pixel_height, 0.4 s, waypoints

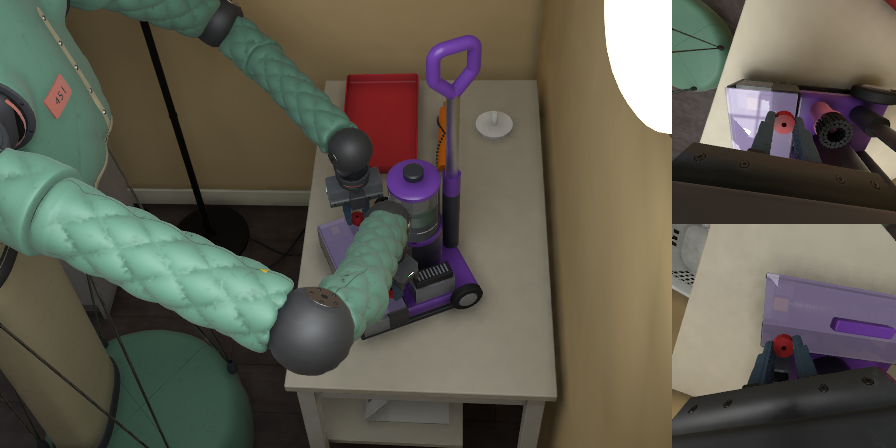R -20 1556 1059, 0 100 0, -67 0 75, 25. L -86 1556 1247, 0 100 0, 98 0 20, 25. Base. Camera 1652, -7 78 62, 100 8 0

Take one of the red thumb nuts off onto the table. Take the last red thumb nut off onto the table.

R391286102500500500476 L356214101500500500475 B500500500
